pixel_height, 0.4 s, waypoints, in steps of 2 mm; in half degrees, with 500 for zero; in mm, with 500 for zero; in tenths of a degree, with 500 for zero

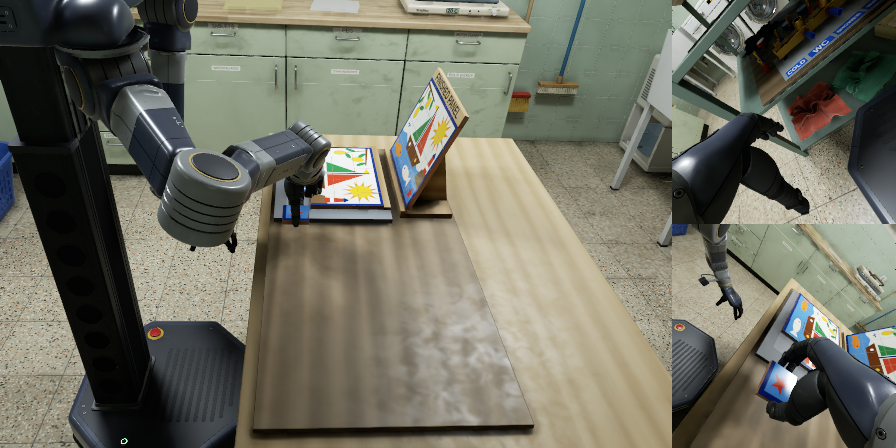R -51 640 923, 0 100 -1, -4 1 100, 51, tips 15 13 125, 24 78 125, 6 78 125, -10 42 57, -21 40 52. L -318 1035 1278, 0 100 0, -100 0 -5, 96, tips 15 12 123, 21 -106 124, 4 -106 125, -13 -107 122, -28 -104 102. Base. Camera 1541, 3 59 81, 100 -5 0

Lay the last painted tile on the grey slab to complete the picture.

R295191446501500500485t500513499i500494499m500494498r499502499l500502499 L212247253500500500500 B500500500
